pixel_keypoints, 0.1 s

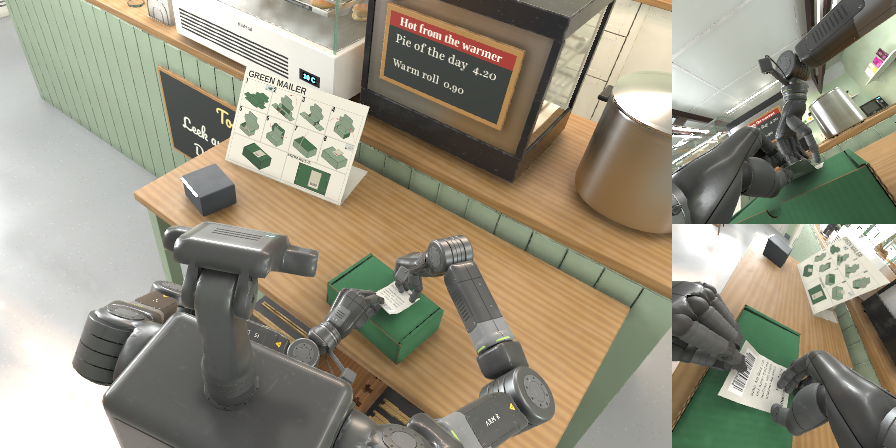R 169 161 1282, 1 79 62, -47 -54 70, 22, tips 15 28 124, 21 65 125, 4 66 125, -13 66 122, -27 69 109. L 98 182 1244, 63 -6 77, -31 89 32, 0, tips 15 -44 123, 17 -53 124, 7 -45 63, -10 -43 56, -22 -41 51. Base. Camera 1896, 5 -72 -70

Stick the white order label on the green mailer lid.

R571547498573615496562595500t500500500i500501500m500500500r500500500l500500500 L509632500540623500543612500t505474487i507532480m500500500r500500500l500500500 B500500500
